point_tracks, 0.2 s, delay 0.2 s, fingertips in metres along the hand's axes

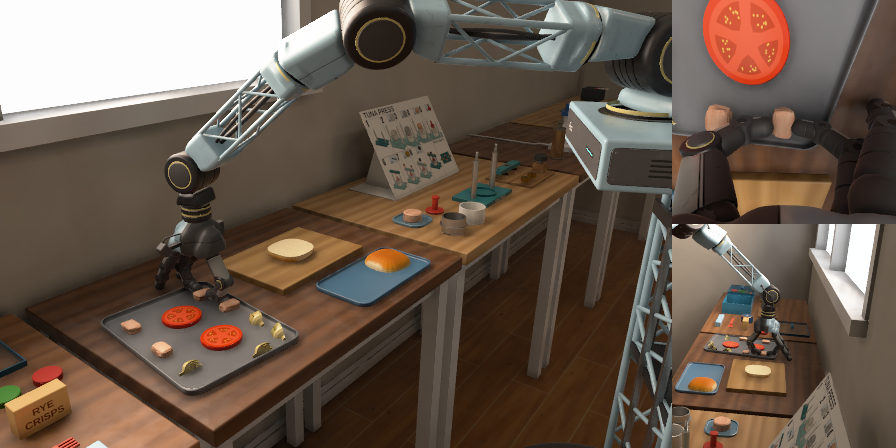R -283 151 1256, 0 93 36, -79 -22 56, 21, tips 0 -25 158, 30 111 168, 0 19 160, -30 114 166. Base. Camera 606, 0 -93 -36
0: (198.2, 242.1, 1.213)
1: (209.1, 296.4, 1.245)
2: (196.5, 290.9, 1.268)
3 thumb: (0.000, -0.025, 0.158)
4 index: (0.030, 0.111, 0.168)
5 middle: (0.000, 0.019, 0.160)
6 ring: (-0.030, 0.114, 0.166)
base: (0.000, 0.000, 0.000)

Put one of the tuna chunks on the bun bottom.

0: (204.0, 226.3, 1.214)
1: (212.5, 280.1, 1.250)
2: (204.4, 276.8, 1.265)
3 thumb: (0.000, -0.023, 0.157)
4 index: (0.030, 0.108, 0.169)
5 middle: (0.000, 0.014, 0.159)
6 ring: (-0.030, 0.116, 0.165)
